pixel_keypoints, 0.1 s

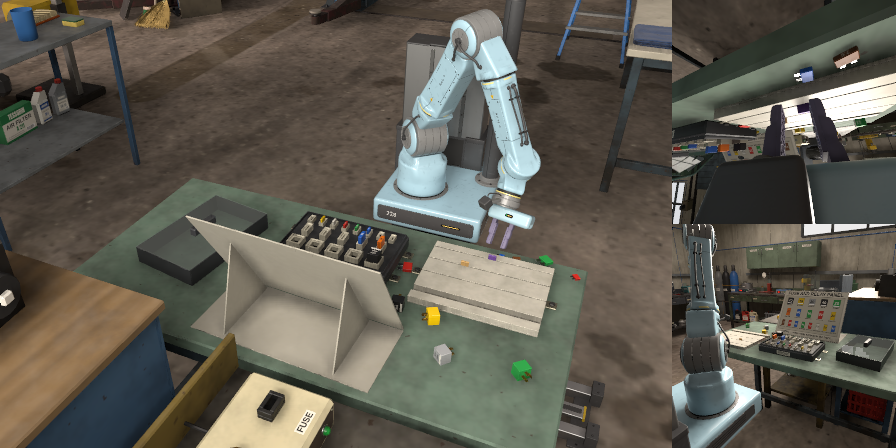R 387 38 1559, -30 94 15, 81 33 -49, 26. Base. Camera 941, -1 -83 -56

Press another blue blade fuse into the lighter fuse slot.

R672457509650522501667530503 B500500500
